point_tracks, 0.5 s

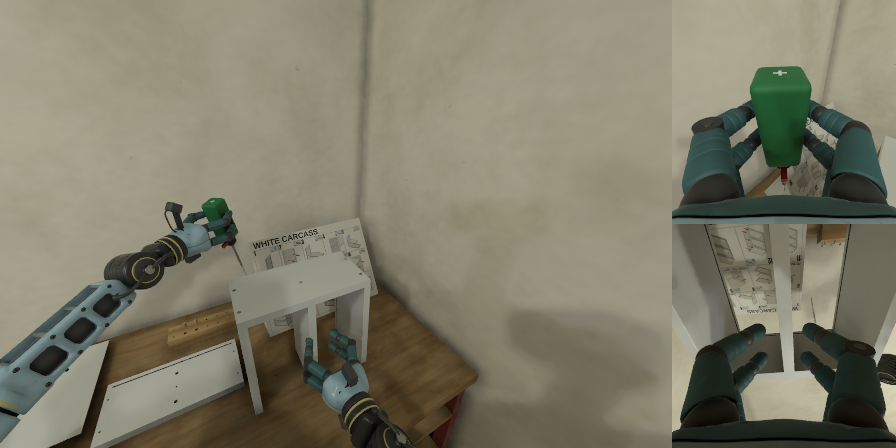R -30 260 543, -47 -37 80, -88 13 -46, 37, tips 18 -27 131, 19 27 131, -19 27 131, -19 -26 131. L -285 -10 637, 32 -42 85, 95 11 -30, 34, tips 20 22 129, 19 -28 131, -19 -27 130, -19 23 130. Base. Head -10 24. Camera 643, 0 -91 -41
0: (350.3, 396.1, 0.447)
1: (332.9, 340.1, 0.556)
2: (308.6, 349.6, 0.529)
3: (0.018, -0.027, 0.131)
4: (0.019, 0.027, 0.131)
5: (-0.019, 0.027, 0.131)
6: (-0.019, -0.026, 0.131)
10: (181.5, 242.5, 0.536)
11: (230.2, 220.3, 0.629)
12: (212.7, 218.0, 0.645)
13: (0.020, 0.022, 0.129)
14: (0.019, -0.028, 0.131)
15: (-0.019, -0.027, 0.130)
16: (-0.019, 0.023, 0.130)
base: (0.000, 0.000, 0.000)
head: (-0.167, 0.416)

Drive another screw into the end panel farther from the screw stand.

0: (350.4, 396.1, 0.446)
1: (333.0, 340.1, 0.556)
2: (308.6, 349.7, 0.529)
4: (0.019, 0.028, 0.131)
6: (-0.019, -0.027, 0.131)
10: (221.3, 207.7, 0.470)
11: (274.7, 188.8, 0.549)
12: (261.8, 185.7, 0.568)
13: (0.019, -0.017, 0.105)
14: (0.016, 0.030, 0.084)
15: (-0.019, 0.030, 0.083)
16: (-0.019, -0.030, 0.085)
